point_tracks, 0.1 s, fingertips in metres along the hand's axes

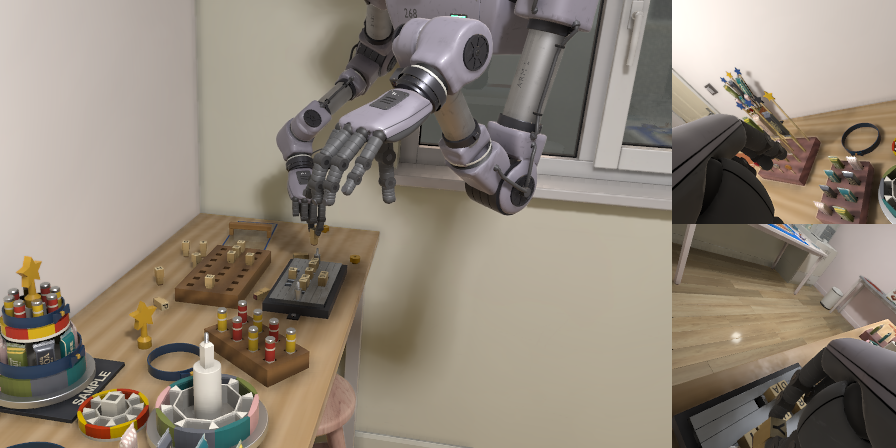R -51 11 1485, -1 95 30, 33 29 -90, 3, tips 14 34 124, 21 59 126, 5 44 64, -12 42 57, -28 39 52. L 22 -39 797, -19 95 23, 80 1 60, 96, tips 15 12 123, 26 -105 124, 5 -106 125, -16 -106 122, -40 -102 103. Base. Camera 620, 5 -94 -33
0: (312.9, 177.0, 1.449)
1: (311.3, 226.1, 1.495)
2: (314.3, 229.0, 1.475)
3 thumb: (0.014, 0.034, 0.124)
4 index: (0.021, 0.059, 0.126)
5 middle: (0.005, 0.044, 0.064)
6 ring: (-0.012, 0.042, 0.057)
7 little: (-0.028, 0.039, 0.052)
10: (372.0, 95.2, 0.769)
11: (387.6, 193.6, 0.832)
12: (314.6, 190.0, 0.762)
13 thumb: (0.015, 0.012, 0.123)
14 index: (0.026, -0.105, 0.124)
15 middle: (0.005, -0.106, 0.125)
16 ring: (-0.016, -0.106, 0.122)
17 little: (-0.040, -0.102, 0.103)
base: (0.000, 0.000, 0.000)

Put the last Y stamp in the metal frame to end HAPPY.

0: (303.2, 179.8, 1.426)
1: (302.5, 229.8, 1.471)
2: (301.9, 232.5, 1.452)
3 thumb: (0.017, 0.049, 0.119)
4 index: (0.021, 0.044, 0.120)
5 middle: (0.005, 0.045, 0.063)
6 ring: (-0.012, 0.042, 0.056)
7 little: (-0.027, 0.040, 0.051)
10: (372.1, 95.2, 0.769)
11: (387.7, 193.6, 0.832)
12: (314.7, 190.0, 0.762)
